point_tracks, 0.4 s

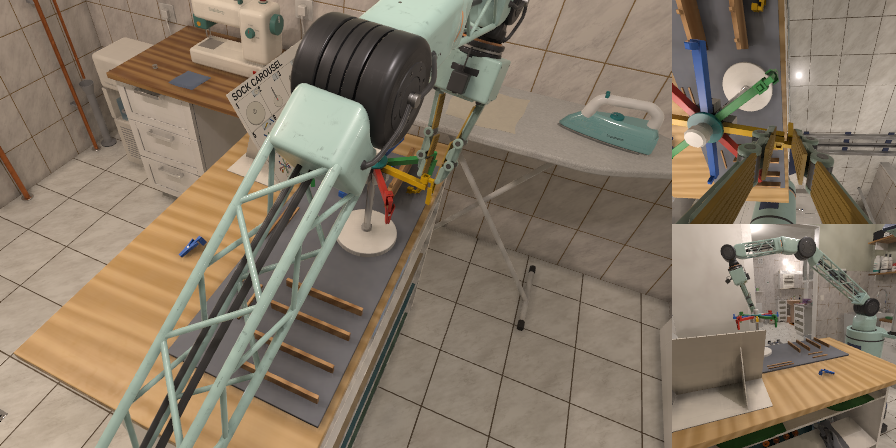R 206 -117 972, -23 84 49, 83 43 -36, 26. Base. Camera 1726, 3 -70 -72
0: (453.0, 112.8, 0.913)
1: (422.9, 163.1, 0.980)
2: (442.8, 171.7, 0.963)
base: (0.000, 0.000, 0.000)

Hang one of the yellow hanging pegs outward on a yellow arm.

0: (452.0, 116.1, 0.918)
1: (427.7, 168.3, 0.980)
2: (436.2, 172.0, 0.973)
